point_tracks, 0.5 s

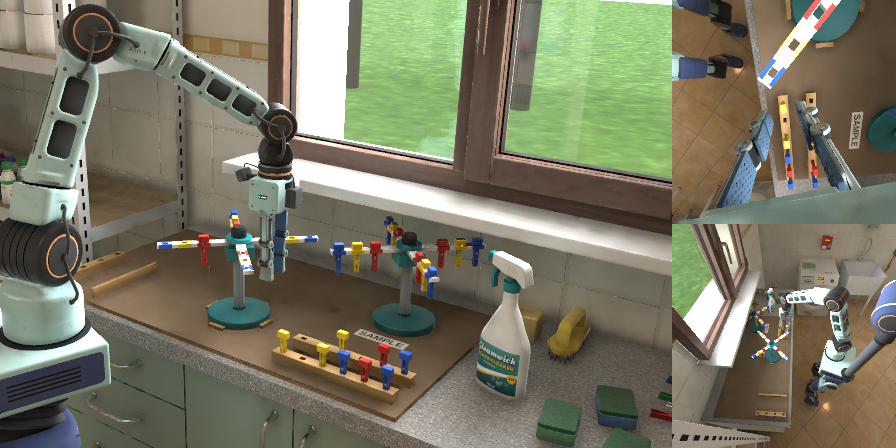R -123 80 1540, -5 94 34, 39 -29 87, 36. Base. Camera 1695, 4 -94 -33
0: (273.2, 205.7, 1.500)
1: (264.9, 269.3, 1.516)
2: (278.2, 259.6, 1.565)
base: (0.000, 0.000, 0.000)

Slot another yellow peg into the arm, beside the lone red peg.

0: (284.1, 253.8, 1.506)
1: (274.2, 316.1, 1.524)
2: (291.4, 306.0, 1.569)
